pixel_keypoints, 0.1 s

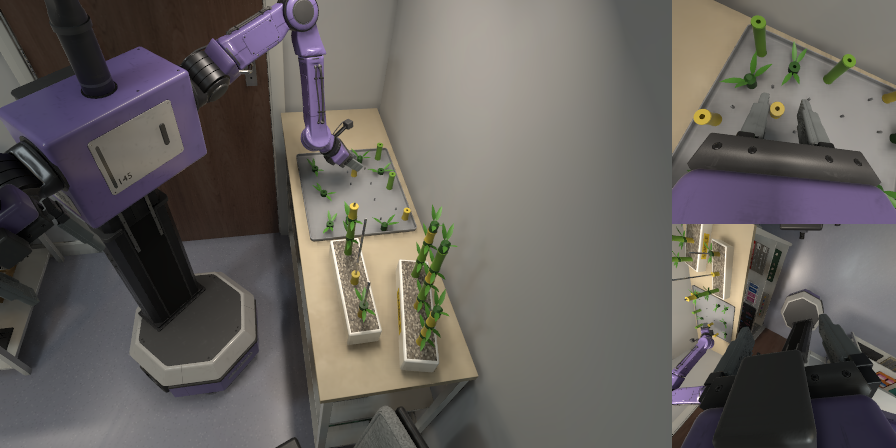R -370 58 555, 21 51 83, -71 67 -23, 94. L 64 -208 1392, 60 25 76, 41 72 -56, 41. Base. Camera 1014, 6 -63 -77

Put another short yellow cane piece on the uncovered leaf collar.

R146494499 L497385505522413506514396505 B500500500
